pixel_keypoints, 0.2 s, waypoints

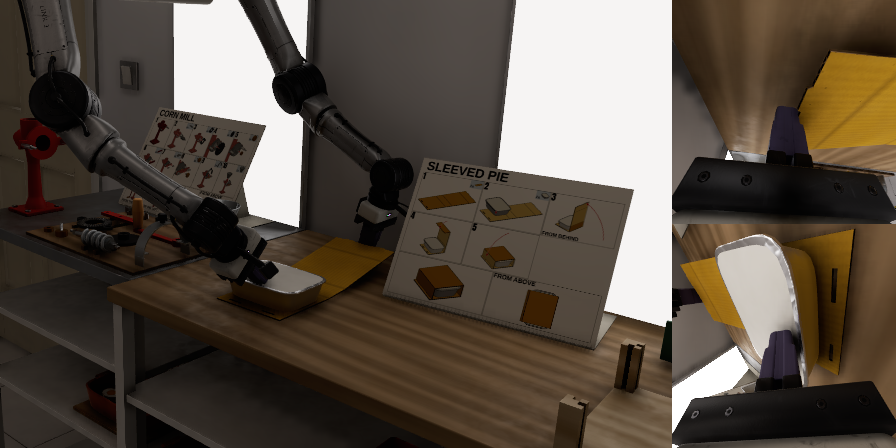R -149 97 1404, 39 55 74, -46 81 -36, 0. L 73 41 1697, -28 85 44, -60 20 -78, 0. Base. Camera 536, 5 -96 -27

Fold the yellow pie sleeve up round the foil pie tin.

R390525501424569501418582501 L546436498525508489532507492
